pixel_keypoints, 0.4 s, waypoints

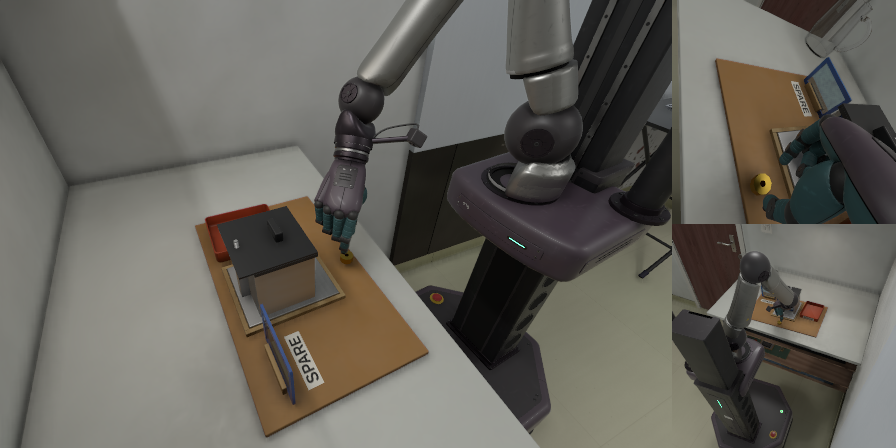R 21 25 636, -3 77 64, -25 61 -75, 22, tips 15 21 124, 15 72 126, 6 44 74, -10 40 66, -21 39 60. Camera 1240, 3 -77 -63

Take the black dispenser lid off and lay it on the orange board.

R515365396515459404504474414t500505500i500495500m500500500r500500500l500500500
